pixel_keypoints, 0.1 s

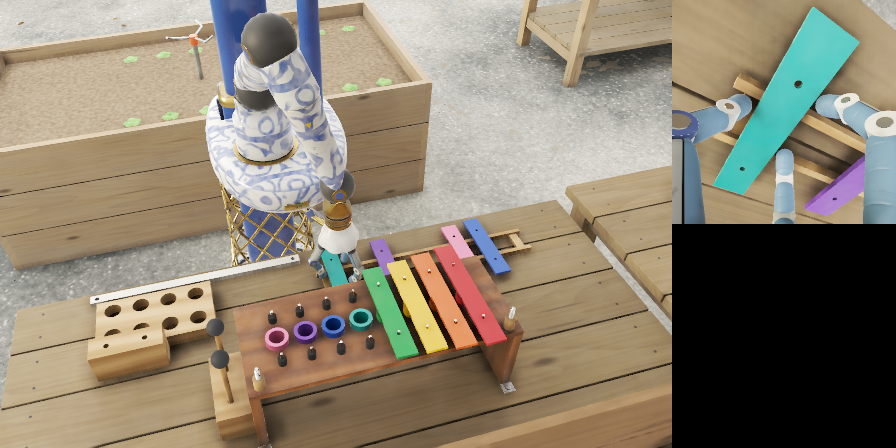R 9 106 1398, 3 74 68, 96 -20 18, 63, tips 0 -40 147, 34 20 147, -33 20 146. Base. Camera 1040, -3 -74 -67

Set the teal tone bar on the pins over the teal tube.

R502510500487572500518562500t500501500i498499500m500499501 B500500500
